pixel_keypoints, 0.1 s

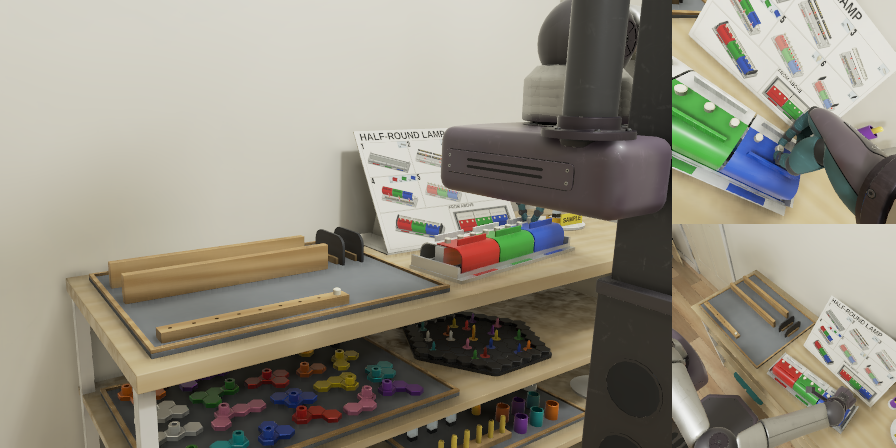R 448 -16 1423, -4 97 25, -64 -21 74, 1, tips 15 36 124, 16 59 126, 7 45 65, -10 42 57, -22 41 52. Base. Camera 369, 1 -98 -22

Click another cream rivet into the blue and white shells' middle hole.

R698412500695490502689488498t500506498i501493498m500499500r500500500l500500500 B500500500
